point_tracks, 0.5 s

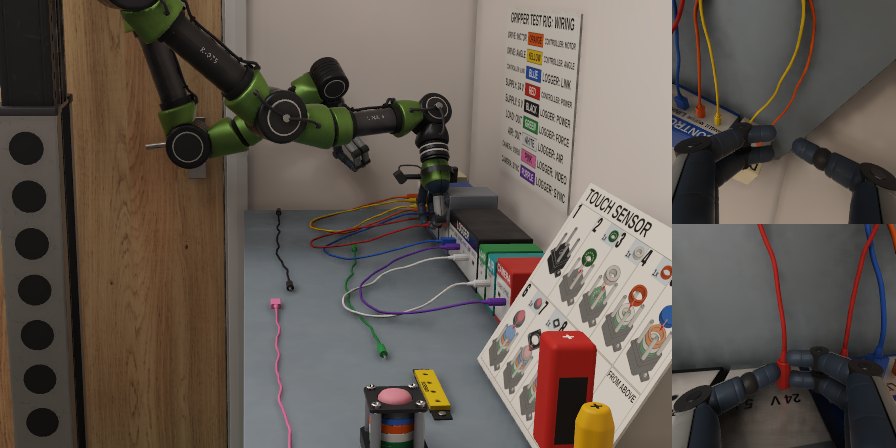R 199 9 2040, -3 93 36, -18 -36 91, 5, tips 0 -12 127, 12 10 130, -12 11 130. L 50 -127 2289, 43 88 22, -43 -1 90, 15, tips 0 16 129, 12 -15 130, -12 -16 131. Base. Camera 527, 1 -97 -23
0: (434.2, 172.7, 1.996)
1: (432.0, 229.7, 2.028)
2: (428.8, 225.3, 2.051)
3: (0.000, -0.012, 0.127)
4: (0.012, 0.010, 0.130)
5: (-0.012, 0.011, 0.130)
10: (334.4, 122.3, 2.263)
11: (353.0, 168.8, 2.304)
12: (359.7, 168.3, 2.273)
13: (0.000, 0.016, 0.129)
14: (0.012, -0.015, 0.130)
15: (-0.012, -0.016, 0.131)
base: (0.000, 0.000, 0.000)

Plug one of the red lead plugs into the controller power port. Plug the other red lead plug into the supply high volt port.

0: (438.4, 172.1, 1.996)
1: (435.9, 228.6, 2.031)
2: (433.2, 225.0, 2.049)
3: (0.000, -0.002, 0.121)
4: (0.012, -0.001, 0.124)
5: (-0.012, 0.001, 0.125)
10: (335.0, 122.6, 2.263)
11: (353.5, 169.2, 2.305)
12: (360.3, 168.7, 2.273)
14: (0.012, -0.016, 0.130)
